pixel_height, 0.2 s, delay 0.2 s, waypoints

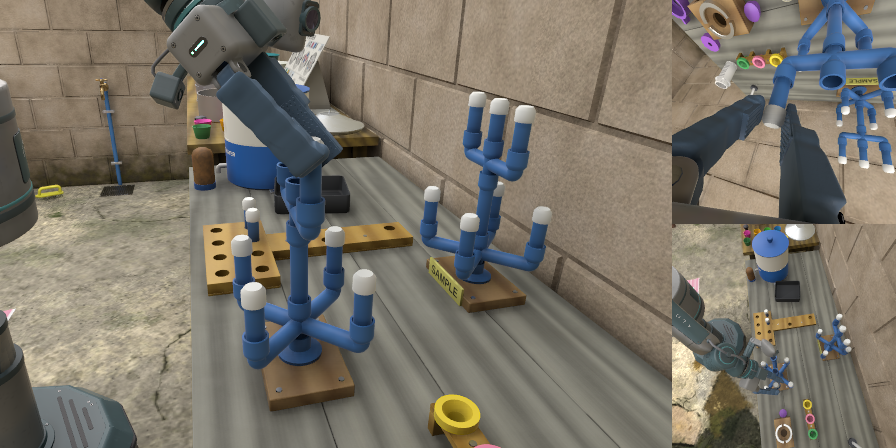R -12 119 442, 66 74 -15, 21 1 98, 25. Camera 401, 1 40 92, 100 -2 0

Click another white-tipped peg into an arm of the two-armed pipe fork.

R312128303501500501506
